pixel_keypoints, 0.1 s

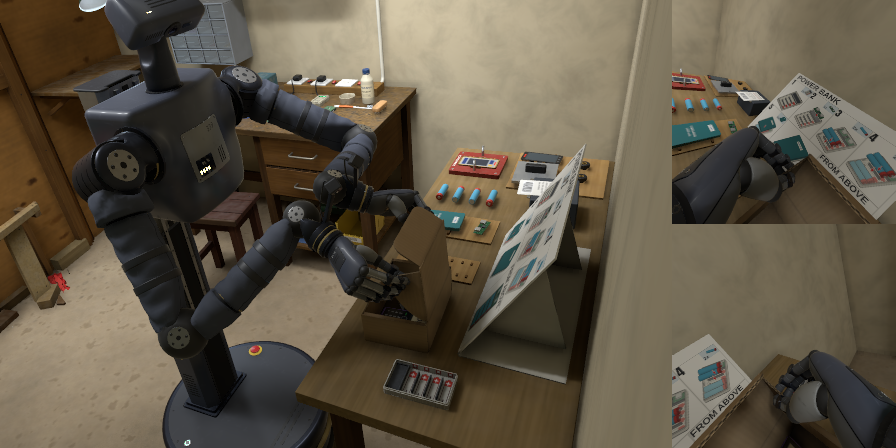R 117 100 970, 93 33 19, -2 54 -84, 0, tips 17 41 124, 21 57 125, 5 54 125, -12 54 121, -28 51 109. L 190 10 1095, 61 71 -34, -76 42 -49, 0, tips 16 -39 124, 22 -54 126, 4 -52 124, -12 -52 121, -27 -49 109. Base. Camera 780, -12 -84 -53

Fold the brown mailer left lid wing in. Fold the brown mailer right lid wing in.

R499547516560574513560584514t500513495i499492498m500496499r499500500l501500500 L546452501582515502588508502t500489496i499511496m500502499r500500500l500500500 B500500500
